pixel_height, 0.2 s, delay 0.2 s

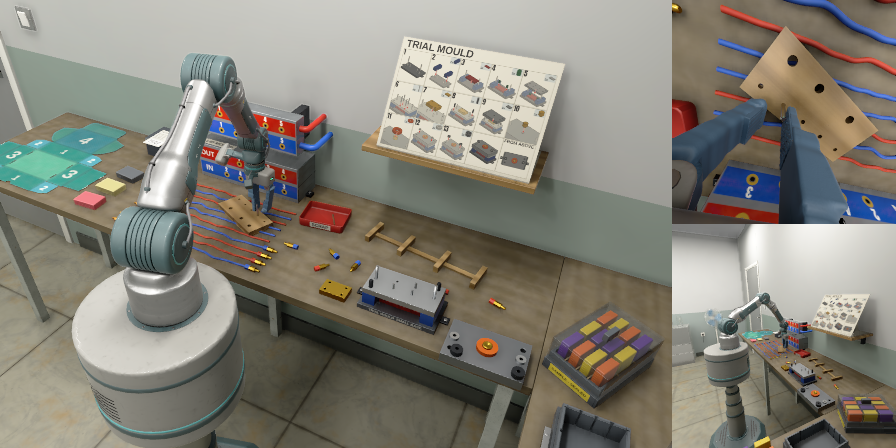R -235 1008 1436, -1 100 1, -90 -1 44, 23. Camera 1059, 1 60 80, 100 -2 0

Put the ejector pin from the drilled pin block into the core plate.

R257206051500500500500
